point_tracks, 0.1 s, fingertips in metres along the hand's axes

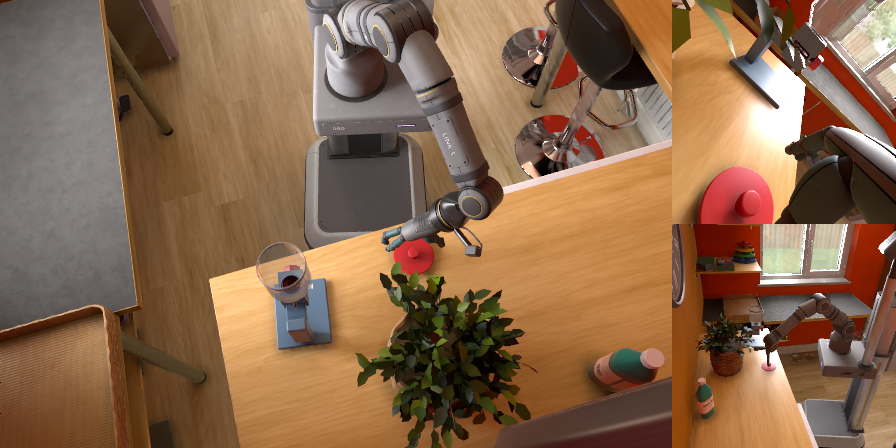R 161 44 1118, 8 40 91, -100 3 7, 81, tips 13 -17 100, 18 92 103, 3 95 102. Camera 1124, -8 -40 -91
0: (416.3, 221.0, 1.009)
1: (437.6, 243.8, 1.115)
2: (388.5, 245.3, 1.122)
3 thumb: (0.013, -0.017, 0.100)
4 index: (0.018, 0.092, 0.103)
5 middle: (0.003, 0.095, 0.102)

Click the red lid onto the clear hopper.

0: (416.0, 223.4, 1.018)
1: (437.1, 245.7, 1.124)
2: (388.4, 247.2, 1.131)
3 thumb: (0.013, -0.008, 0.103)
4 index: (0.018, 0.081, 0.105)
5 middle: (0.003, 0.088, 0.105)
